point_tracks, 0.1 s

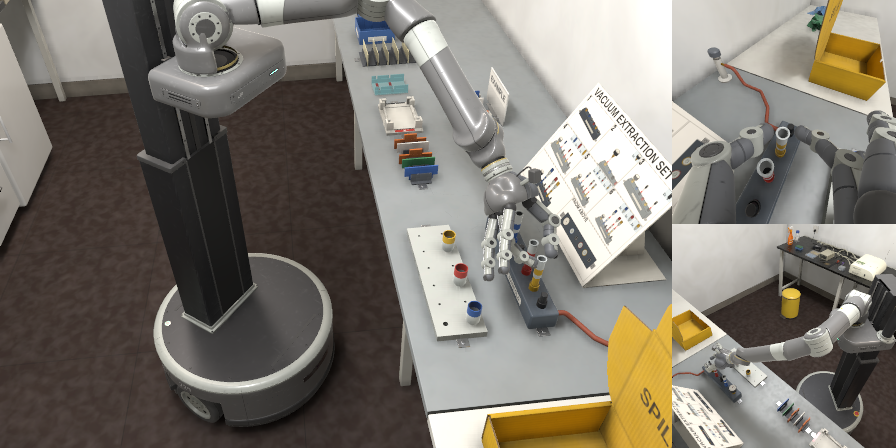R 410 59 1214, 40 90 -19, -88 32 -36, 28, tips 0 -26 175, 30 112 167, 0 25 178, -30 111 167. Base. Camera 1006, -3 -75 -67
0: (511.2, 199.3, 1.236)
1: (547.4, 248.2, 1.222)
2: (529.5, 256.2, 1.205)
3: (0.000, -0.026, 0.175)
4: (0.030, 0.112, 0.167)
5: (0.000, 0.025, 0.178)
6: (-0.030, 0.111, 0.167)
base: (0.000, 0.000, 0.000)

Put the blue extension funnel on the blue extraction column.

0: (506.4, 194.6, 1.218)
1: (545.1, 243.1, 1.206)
2: (523.9, 252.9, 1.186)
3: (0.000, -0.031, 0.176)
4: (0.030, 0.123, 0.158)
5: (0.000, 0.029, 0.178)
6: (-0.030, 0.123, 0.158)
